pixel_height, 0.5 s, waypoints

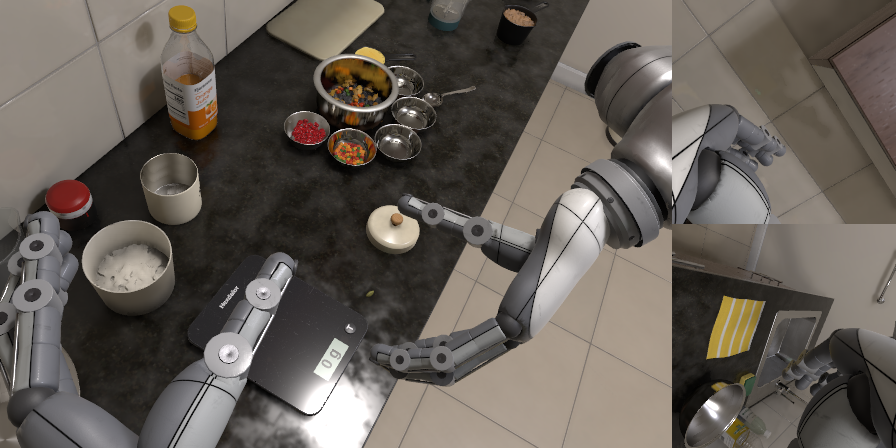R 106 358 201, -86 42 27, -13 34 -93, 104, tips 9 -10 133, 25 112 135, 6 113 135, -11 113 131. L -58 245 141, 7 -3 100, 100 -5 -7, 104, tips 9 10 133, 25 -112 135, 7 -113 135, -11 -113 131. Camera 726, 11 81 57, 99 -14 0

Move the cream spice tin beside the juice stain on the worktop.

R321128457359549540500i500500500m500500500r500500500 L162256480500500500500
